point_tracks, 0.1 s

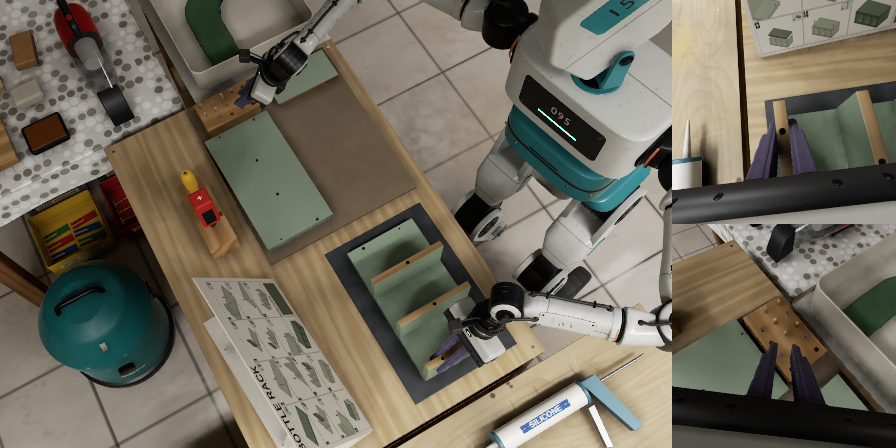R -235 -316 1810, -52 19 83, 26 -89 37, 20. L 221 293 1532, -37 57 73, -49 -79 36, 16. Base. Camera 1628, -5 -39 -92
0: (262.2, 80.1, 1.710)
1: (238.8, 103.7, 1.803)
2: (243.9, 90.3, 1.818)
10: (467.8, 335.2, 1.444)
11: (434.6, 353.8, 1.539)
12: (443.8, 368.2, 1.526)
base: (0.000, 0.000, 0.000)

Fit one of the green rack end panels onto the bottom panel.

0: (261.6, 80.9, 1.711)
1: (238.4, 104.3, 1.804)
2: (243.4, 91.0, 1.818)
10: (464.8, 338.9, 1.463)
11: (434.6, 359.8, 1.555)
12: (439.7, 367.8, 1.548)
